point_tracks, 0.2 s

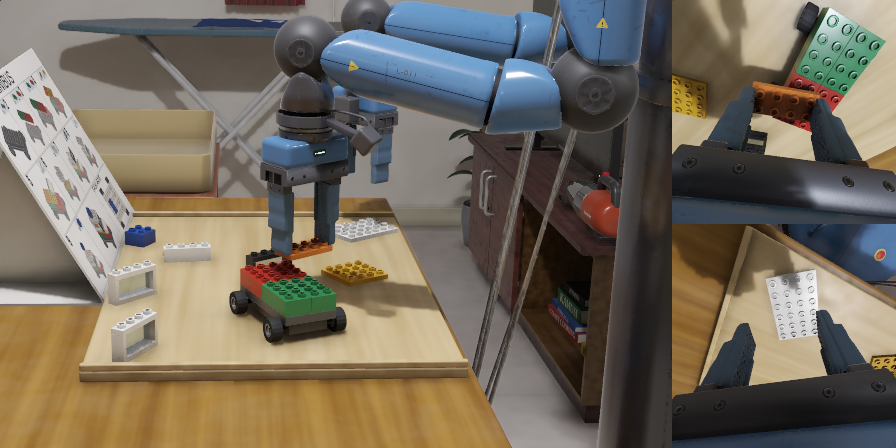R 40 -81 1680, -2 96 27, 66 22 -72, 62. L -38 16 1327, -3 96 28, -74 17 -65, 56. Base. Camera 482, 2 -96 -27
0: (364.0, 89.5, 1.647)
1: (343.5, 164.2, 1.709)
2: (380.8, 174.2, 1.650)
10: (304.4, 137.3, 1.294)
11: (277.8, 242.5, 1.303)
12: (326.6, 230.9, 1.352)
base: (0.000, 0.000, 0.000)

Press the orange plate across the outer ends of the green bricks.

0: (363.9, 89.6, 1.647)
1: (343.4, 164.2, 1.709)
2: (380.7, 174.2, 1.651)
10: (305.1, 149.0, 1.252)
11: (279.2, 255.8, 1.267)
12: (327.6, 247.3, 1.302)
